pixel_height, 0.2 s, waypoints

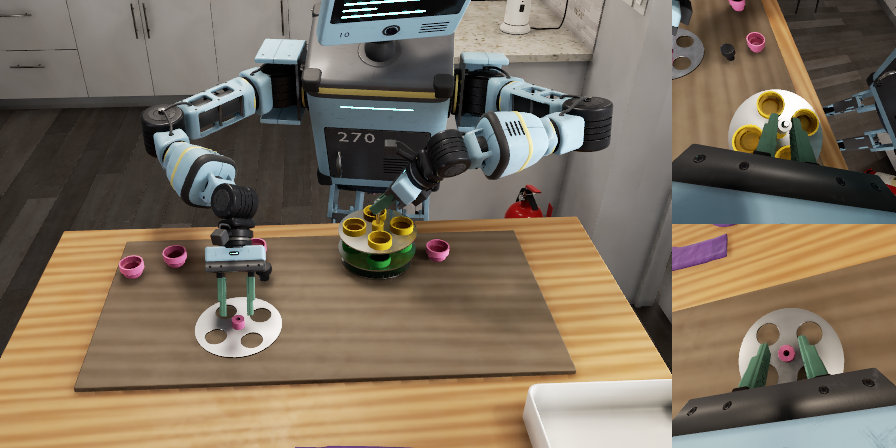R -195 864 961, 3 75 -66, -100 0 -4, 40. L 85 767 1175, -60 74 30, 43 -1 90, 17. Base. Camera 920, 0 57 82, 100 1 0

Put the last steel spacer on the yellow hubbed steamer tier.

R236315040501499500500 L377212134500500500483 B500500500
